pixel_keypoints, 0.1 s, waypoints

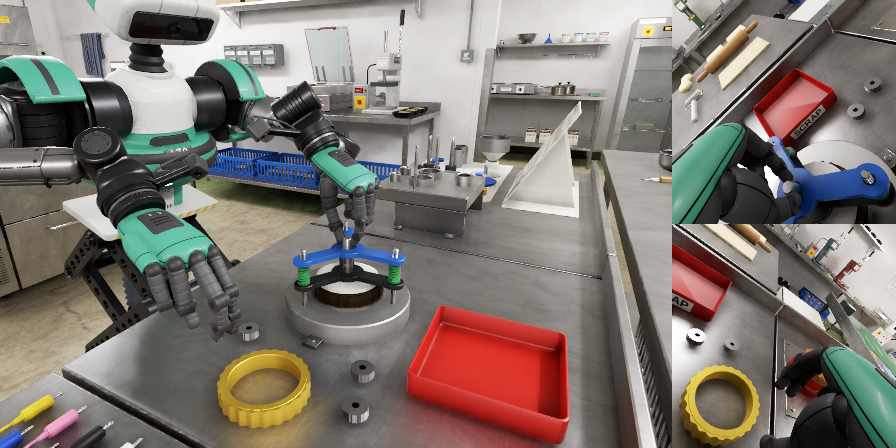R -144 108 466, 20 96 19, 73 -2 -68, 47, tips 15 15 125, 23 78 125, 7 77 126, -10 40 66, -21 39 60. L 19 20 645, 4 95 31, -79 -16 59, 3, tips 15 -33 124, 16 -59 125, 7 -44 65, -10 -41 57, -21 -40 52. Base. Camera 369, 0 -94 -35

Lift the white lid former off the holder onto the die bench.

R342489500357637498387649506t500500500i500499500r500500500l501501499 L509397497506512495516515500t502487496i502513496m500499497r500500499l500499499 B500500500
